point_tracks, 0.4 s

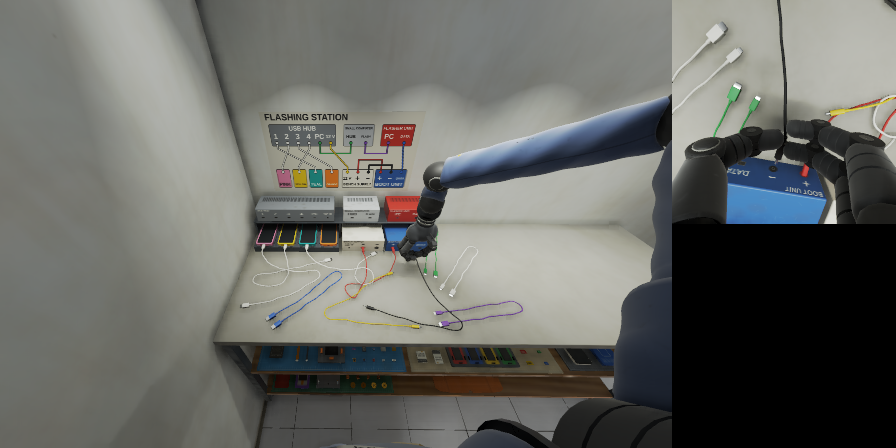R 313 131 896, 1 77 64, -99 9 -9, 0, tips 0 -12 158, 15 12 157, -15 10 160. Base. Camera 759, 0 -76 -65
0: (420.3, 233.5, 0.819)
1: (415.8, 255.4, 0.897)
2: (410.9, 255.9, 0.895)
3: (0.000, -0.012, 0.158)
4: (0.015, 0.012, 0.157)
5: (-0.015, 0.010, 0.160)
base: (0.000, 0.000, 0.000)

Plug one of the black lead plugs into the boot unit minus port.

0: (417.3, 237.2, 0.869)
1: (412.7, 256.8, 0.950)
2: (408.3, 257.5, 0.947)
3: (0.000, -0.005, 0.153)
4: (0.015, 0.011, 0.157)
5: (-0.015, 0.001, 0.155)
base: (0.000, 0.000, 0.001)
